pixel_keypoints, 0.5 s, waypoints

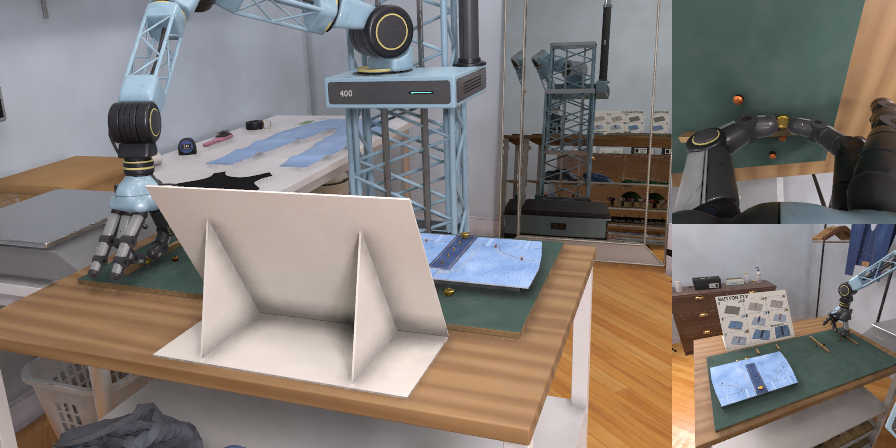R -385 73 1531, 3 98 21, -47 20 -86, 11, tips 0 -20 158, 30 115 165, 0 15 160, -30 112 168. Base. Camera 520, -7 -95 -29

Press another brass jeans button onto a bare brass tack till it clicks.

R305458498313543495307546502t500507497i500484510m500490495r500492505 B500500500
